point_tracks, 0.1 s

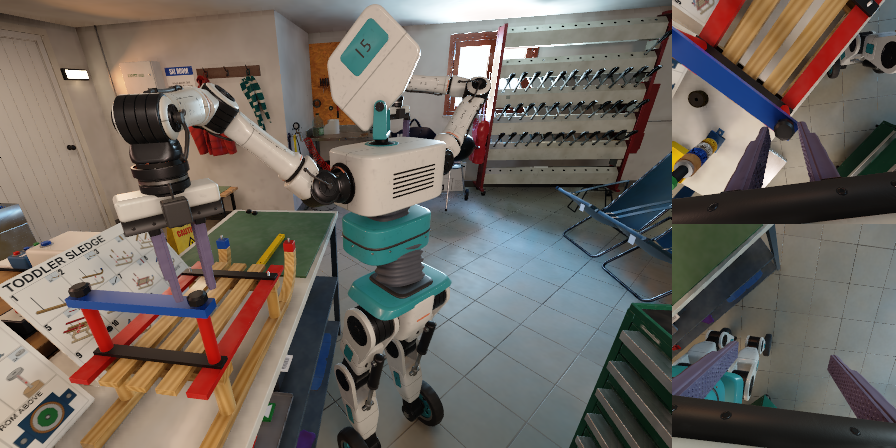R 243 -322 1297, 4 92 40, 82 -26 51, 128. L -232 102 498, 4 91 40, 79 -27 54, 40. Base. Camera 602, -4 -92 -40
0: (393.3, 117.3, 1.249)
1: (379.4, 149.5, 1.260)
2: (404.6, 144.8, 1.335)
10: (174.1, 217.5, 0.449)
11: (211.4, 278.5, 0.514)
12: (173.0, 292.7, 0.481)
base: (0.000, 0.000, 0.000)

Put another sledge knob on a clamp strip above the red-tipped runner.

0: (393.4, 117.3, 1.250)
1: (379.4, 149.5, 1.260)
2: (404.6, 144.8, 1.335)
10: (168.5, 196.5, 0.436)
11: (207.5, 261.9, 0.501)
12: (167.7, 275.3, 0.468)
